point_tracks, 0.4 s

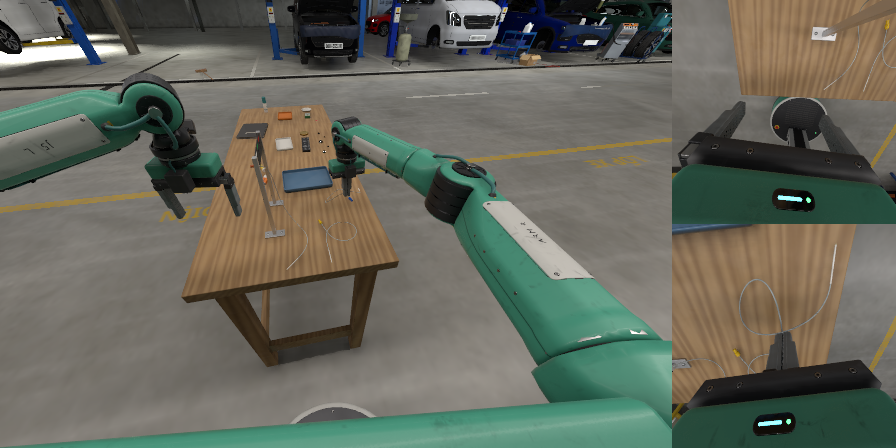R 37 -112 791, 2 77 64, 95 -22 23, 0. L -272 -29 478, 0 72 69, 100 -4 5, 110. Camera 536, 0 -72 -69
0: (345.7, 158.9, 0.714)
1: (342.8, 191.7, 0.789)
2: (348.2, 190.6, 0.794)
10: (181.0, 157.7, 0.395)
11: (238.6, 208.4, 0.481)
12: (176.3, 210.8, 0.475)

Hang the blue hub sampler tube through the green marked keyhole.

0: (345.9, 154.3, 0.704)
1: (342.9, 188.1, 0.779)
2: (348.3, 187.0, 0.783)
10: (181.1, 157.8, 0.395)
11: (238.7, 208.5, 0.481)
12: (176.4, 210.8, 0.475)
